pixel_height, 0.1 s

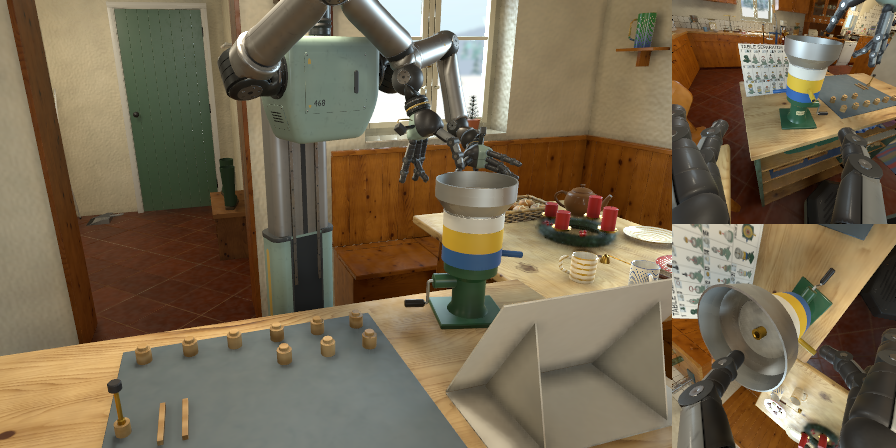R 248 245 1151, 32 89 -33, -61 45 64, 88, tips 0 -57 146, 23 103 129, 0 49 147, -23 98 133. L 439 315 1428, -10 27 -96, -99 -1 10, 126, tips 0 74 145, 23 -103 129, 0 -73 147, -23 -102 129. Base. Camera 607, -1 31 95, 100 2 0

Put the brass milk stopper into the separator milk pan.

R428170363501502501483t500508499i500500500m500488500r500504496 L482171291t500500500i500501501m500500500r500500500 B500500500
